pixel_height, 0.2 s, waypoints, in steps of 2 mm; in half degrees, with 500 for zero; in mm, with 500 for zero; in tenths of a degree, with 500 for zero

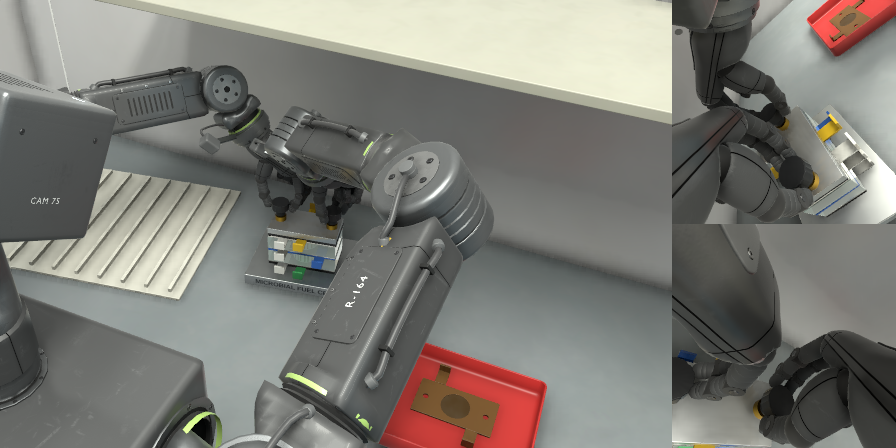R 20 650 855, 0 100 -1, 62 0 79, 25, tips 11 19 105, 21 56 106, 5 57 106, -7 34 48, -18 34 44. L -60 650 877, -2 100 0, -98 -2 18, 26, tips 16 -20 105, 20 -59 106, 6 -57 106, -8 -34 48, -18 -34 43. Base. Camera 1575, 2 62 78, 100 -4 0

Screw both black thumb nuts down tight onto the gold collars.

R331211463500438501505t500497500i500503500m500502500r500501500l500500500 L280201463500439499504t499501500i500499500m500497500r500500500l500500500
